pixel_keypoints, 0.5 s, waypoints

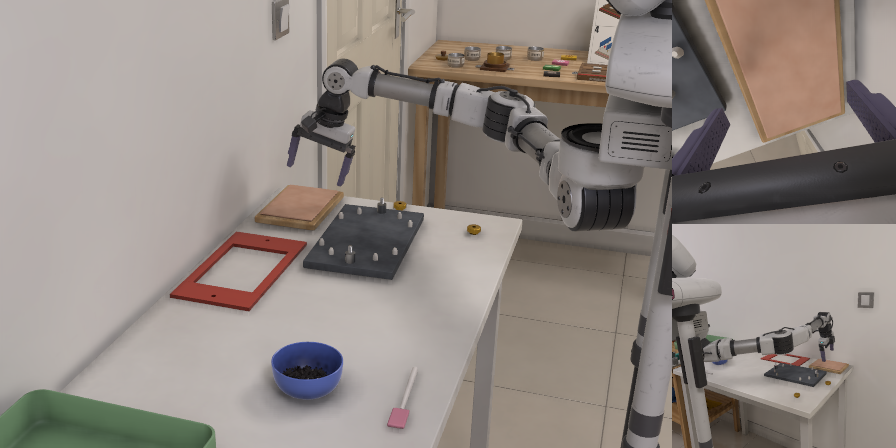R -44 -118 2057, -24 85 47, -91 -36 18, 110. Base. Camera 825, 0 -91 -41

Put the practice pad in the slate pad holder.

R489371505503458505450427505 B500500500
